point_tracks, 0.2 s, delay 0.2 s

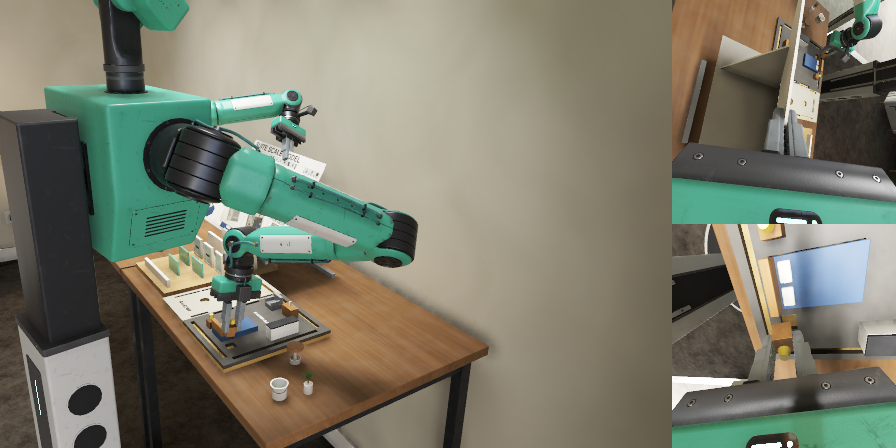R -251 244 1336, -16 97 17, 78 2 63, 21. L -153 -210 1747, -1 90 -43, -69 -32 -65, 3. Base. Camera 757, 3 -94 -33
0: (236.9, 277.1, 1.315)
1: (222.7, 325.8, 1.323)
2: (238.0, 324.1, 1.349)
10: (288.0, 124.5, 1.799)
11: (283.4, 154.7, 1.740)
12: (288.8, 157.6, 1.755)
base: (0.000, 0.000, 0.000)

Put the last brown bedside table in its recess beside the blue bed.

0: (237.5, 280.1, 1.317)
1: (227.3, 328.3, 1.331)
2: (234.7, 327.4, 1.344)
10: (288.1, 124.3, 1.799)
11: (283.6, 154.6, 1.740)
12: (288.5, 157.2, 1.754)
